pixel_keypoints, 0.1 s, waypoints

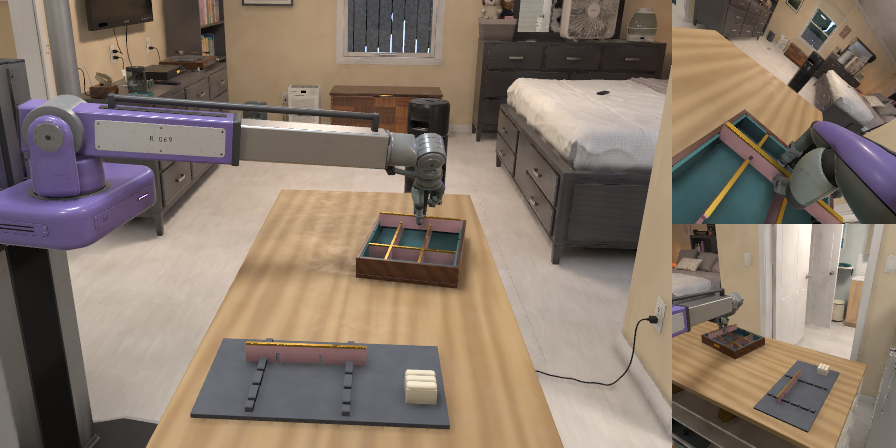R 208 -15 1594, -3 93 36, 19 -35 92, 1, tips 14 39 122, 23 56 121, 6 55 123, -8 29 64, -17 31 56. Base. Camera 618, 0 -94 -35

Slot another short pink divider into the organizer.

R583424502579494504580492500t500508497i500498499m500495498r500500498l501500501 B500501500
